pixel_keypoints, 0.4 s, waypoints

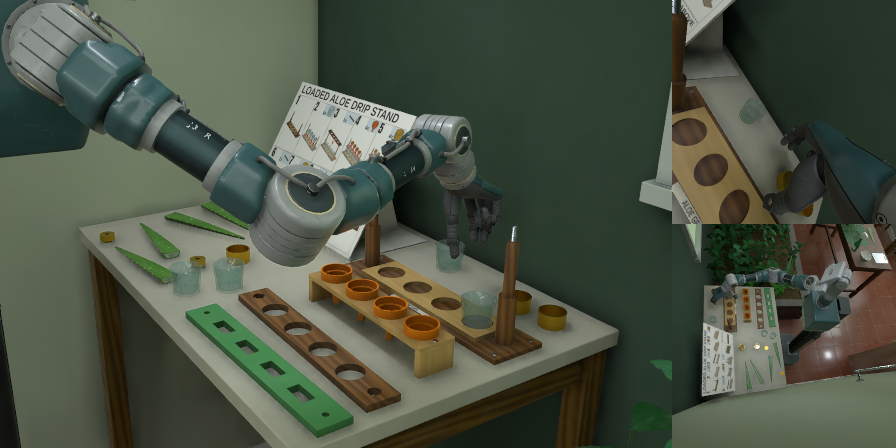R 219 30 1312, 8 96 28, 57 -27 78, 75, tips 15 2 124, 23 91 126, 6 92 126, -10 40 66, -21 39 59. Base. Camera 595, 1 -94 -35

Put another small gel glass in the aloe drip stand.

R618404589604511591623487593t500500500i500500500m500500500r500500501l500500500 B500500500
